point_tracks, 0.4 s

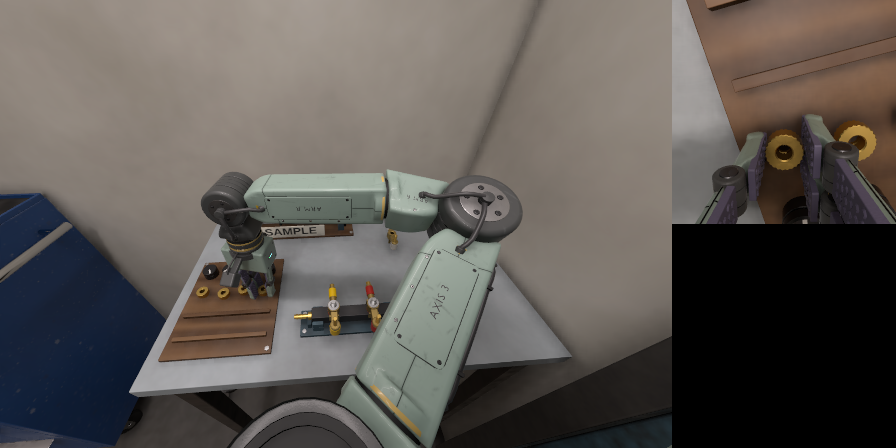R -169 149 520, 0 77 64, -98 -12 14, 24. Base. Camera 468, 0 -77 -64
0: (249.6, 251.4, 0.444)
1: (270.9, 288.7, 0.517)
2: (253.3, 285.6, 0.523)
base: (0.000, 0.000, 0.000)

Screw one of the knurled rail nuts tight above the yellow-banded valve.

0: (257.2, 240.1, 0.411)
1: (277.8, 280.3, 0.487)
2: (260.7, 279.3, 0.489)
